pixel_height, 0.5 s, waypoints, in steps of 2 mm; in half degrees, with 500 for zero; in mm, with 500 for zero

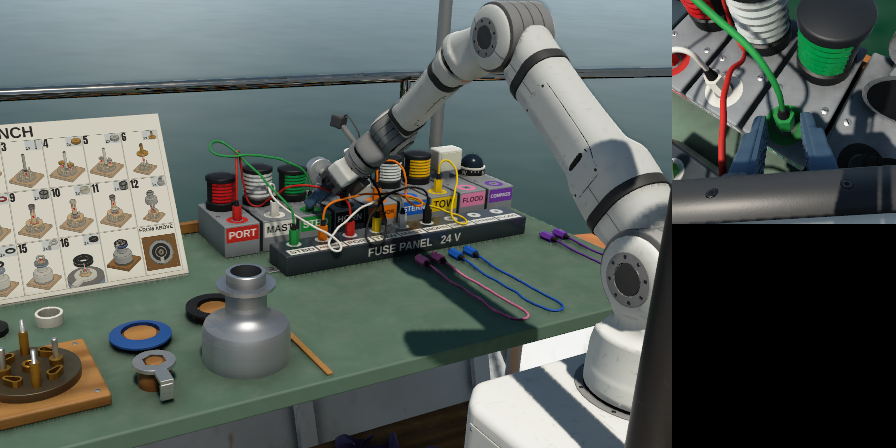R -25 489 1512, -63 71 32, 45 0 89, 28. Camera 1429, 1 34 94, 100 -3 0

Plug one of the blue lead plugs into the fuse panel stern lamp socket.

R391148532523498479500
